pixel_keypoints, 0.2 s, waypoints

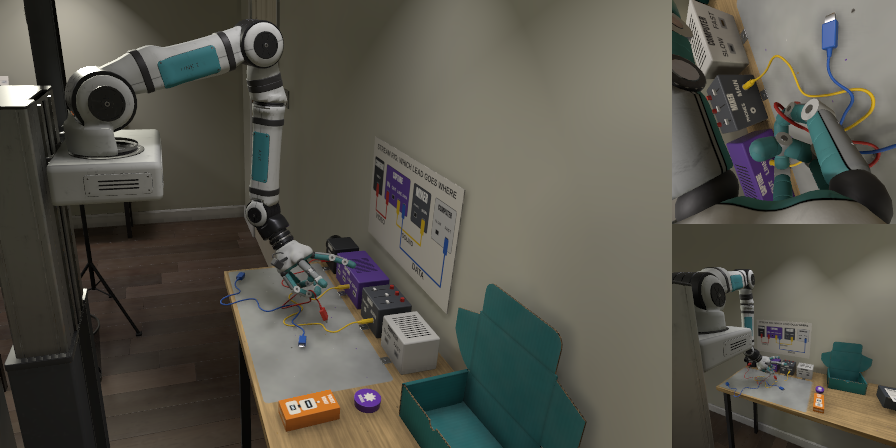R -50 179 1328, 54 84 -2, -25 19 95, 84, tips 0 -124 124, 3 -5 137, -12 -17 93, -5 2 138, -111 -36 130. Base. Camera 745, 5 -93 -37

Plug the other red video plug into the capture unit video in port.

R458548492484609481479612490t500499500i488508488m500500500r511491489l499500499 B500500500
